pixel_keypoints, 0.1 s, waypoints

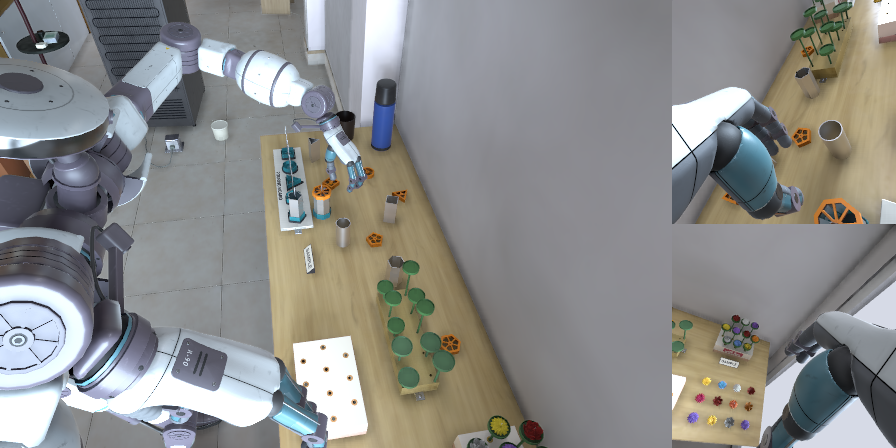R -96 207 472, -1 69 72, 99 9 -8, 119, tips 21 -14 152, 30 130 154, 6 130 155. L 21 -137 1395, -2 71 71, -78 -45 44, 55, tips 22 -20 153, 33 -95 155, 9 -96 154. Base. Camera 1931, 0 -69 -72

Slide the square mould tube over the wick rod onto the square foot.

R390711500346776500473802501t500500500i500500500 L518388502506428502528443502t500500500i500499500m500500500 B500500500
